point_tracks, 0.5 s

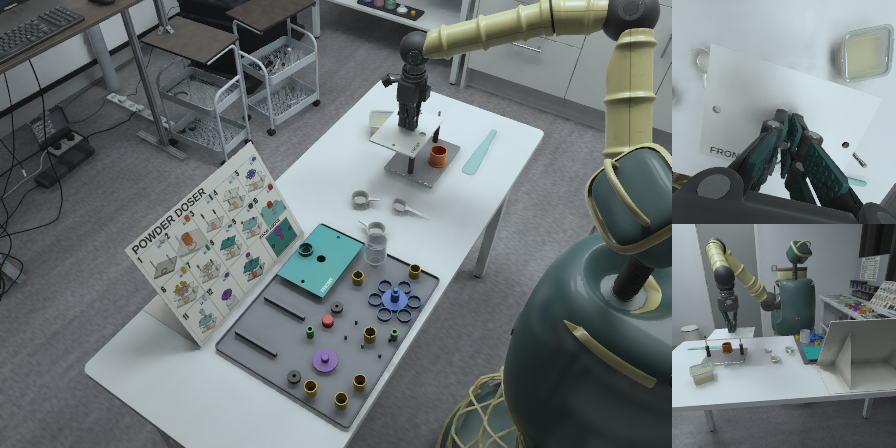R 206 -290 1607, 1 67 74, 53 -63 56, 5. Base. Camera 1185, -1 -67 -75
0: (411.3, 85.3, 1.517)
1: (405.2, 123.4, 1.600)
2: (409.3, 118.8, 1.614)
base: (0.000, 0.000, 0.000)

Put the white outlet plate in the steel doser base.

0: (431.5, 78.0, 1.537)
1: (424.9, 115.6, 1.621)
2: (428.0, 111.9, 1.632)
base: (0.000, 0.000, 0.001)
